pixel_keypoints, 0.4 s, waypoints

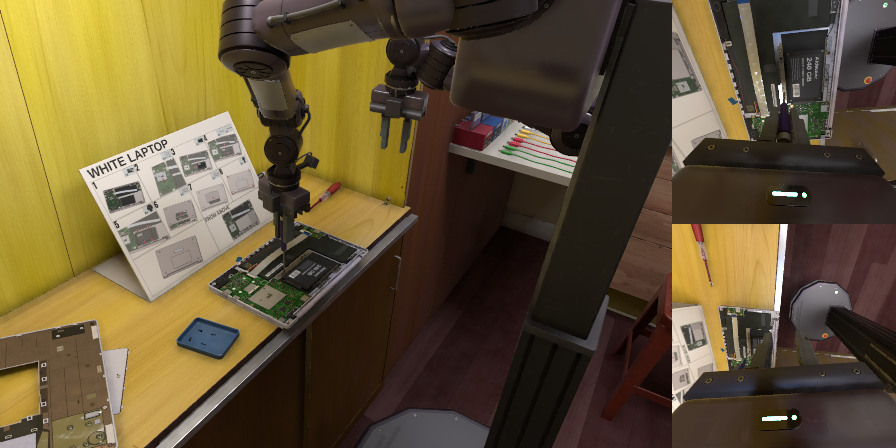R 127 -173 1132, -5 84 54, 92 25 -29, 32. L -113 22 1121, -5 84 53, 73 40 -55, 15. Base. Camera 1501, 5 -84 -54

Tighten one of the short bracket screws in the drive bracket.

R563300501 L447439500449516502446509498 B500500500
